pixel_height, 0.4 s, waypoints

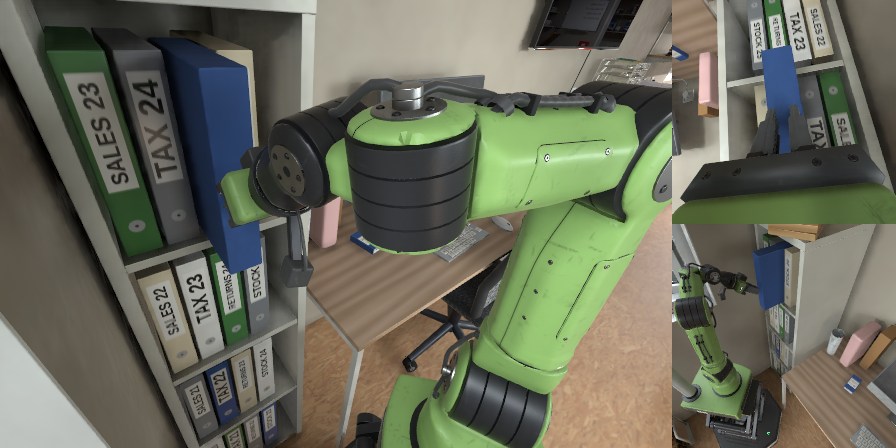R -100 232 356, -45 64 62, -81 0 -59, 18. Camera 726, 4 57 82, 100 -8 0

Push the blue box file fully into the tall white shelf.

R233193493500499500500
